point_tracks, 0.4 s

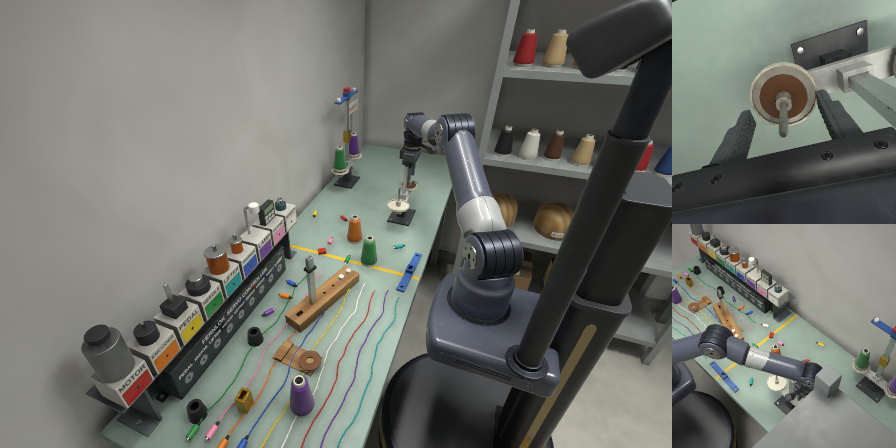R 299 -193 1476, 3 82 57, -39 53 -75, 69. Base. Camera 830, -2 -82 -57
0: (411.5, 147.7, 1.408)
1: (411.2, 170.8, 1.509)
2: (406.0, 180.3, 1.443)
base: (0.000, 0.000, 0.000)

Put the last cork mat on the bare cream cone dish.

0: (412.4, 127.6, 1.356)
1: (412.1, 153.0, 1.458)
2: (406.7, 162.0, 1.391)
